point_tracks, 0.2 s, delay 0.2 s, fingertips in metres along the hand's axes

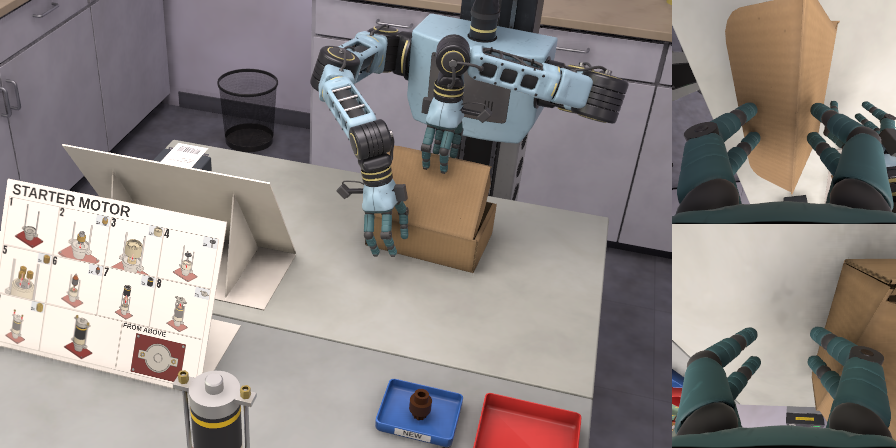R 108 35 1824, 19 89 41, 38 -46 81, 54, tips 18 -35 131, 19 35 131, -19 36 131, -19 -35 131. L 214 -137 1860, -5 85 52, -38 46 -80, 55, tips 19 35 131, 19 -36 131, -19 -36 131, -19 35 131. Base. Camera 1124, 3 -83 -56
0: (378.5, 186.1, 1.774)
1: (382.6, 249.0, 1.794)
2: (394.8, 231.6, 1.854)
3 thumb: (0.018, -0.035, 0.131)
4 index: (0.019, 0.035, 0.131)
5 middle: (-0.019, 0.036, 0.131)
6 ring: (-0.019, -0.035, 0.131)
10: (446.1, 102.7, 1.797)
11: (434.0, 164.0, 1.830)
12: (444.4, 149.2, 1.890)
13 thumb: (0.019, 0.035, 0.131)
14 index: (0.019, -0.036, 0.131)
15 middle: (-0.019, -0.036, 0.131)
16 ring: (-0.019, 0.035, 0.131)
base: (0.000, 0.000, 0.000)

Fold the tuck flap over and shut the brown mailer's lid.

0: (382.9, 185.3, 1.783)
1: (386.6, 247.9, 1.802)
2: (398.6, 230.8, 1.862)
6 ring: (-0.019, -0.036, 0.131)
10: (446.5, 104.1, 1.811)
11: (433.9, 165.2, 1.837)
12: (443.5, 152.6, 1.897)
14 index: (0.019, -0.035, 0.131)
15 middle: (-0.019, -0.035, 0.132)
